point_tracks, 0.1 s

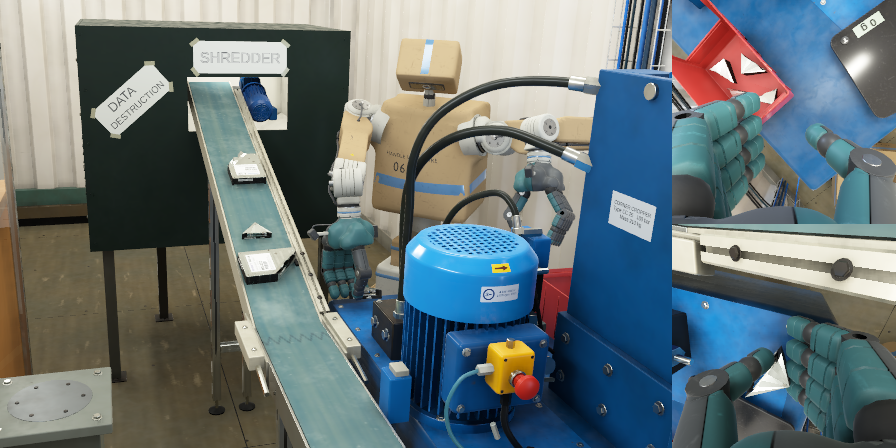R 41 161 1846, 4 99 9, -45 -6 89, 14, tips 0 -26 180, 43 13 183, 14 13 183, -14 14 183, -43 14 183. L 503 27 1821, -3 100 -7, -89 0 46, 53, tips 0 41 180, 43 -38 184, 14 -38 184, -14 -38 184, -43 -38 184. Camera 742, 3 -96 -29
0: (349.3, 239.7, 1.835)
1: (354.5, 287.9, 1.831)
2: (348.2, 286.0, 1.861)
3: (0.000, -0.026, 0.180)
4: (0.043, 0.013, 0.183)
5: (0.014, 0.013, 0.183)
6: (-0.014, 0.014, 0.183)
7: (-0.043, 0.014, 0.183)
10: (537.8, 186.0, 1.829)
11: (522.5, 233.9, 1.838)
12: (552.1, 234.0, 1.804)
13: (0.000, 0.041, 0.180)
14: (0.043, -0.038, 0.184)
15: (0.014, -0.038, 0.184)
16: (-0.014, -0.038, 0.184)
17: (-0.043, -0.038, 0.184)

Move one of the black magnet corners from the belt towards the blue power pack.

0: (348.6, 241.0, 1.834)
1: (352.8, 288.7, 1.838)
2: (349.1, 287.5, 1.855)
3: (0.000, -0.017, 0.177)
4: (0.043, 0.009, 0.182)
5: (0.014, 0.009, 0.182)
6: (-0.014, 0.009, 0.182)
7: (-0.043, 0.009, 0.182)
10: (537.8, 186.2, 1.829)
11: (522.5, 234.0, 1.837)
12: (552.1, 234.2, 1.804)
13: (0.000, 0.040, 0.180)
